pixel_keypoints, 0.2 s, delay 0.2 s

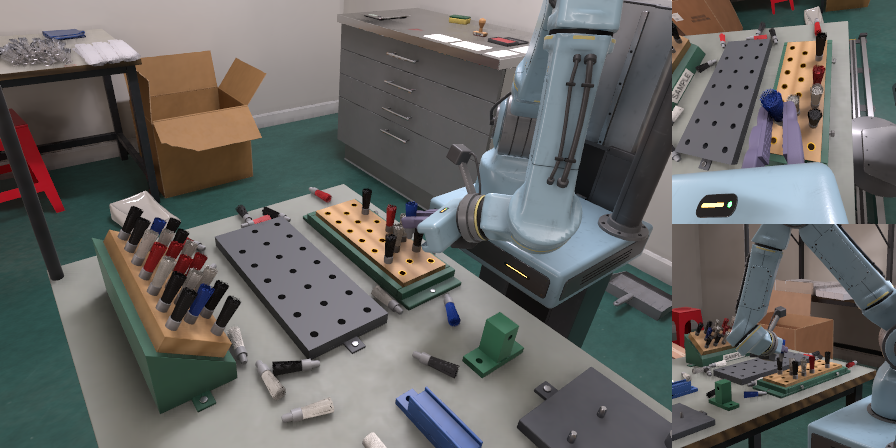R 126 -10 759, -71 -1 71, 65 -40 65, 13. Base. Camera 1307, 3 -85 -53

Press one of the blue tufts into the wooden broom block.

R651529534577523534585514522 B500500500
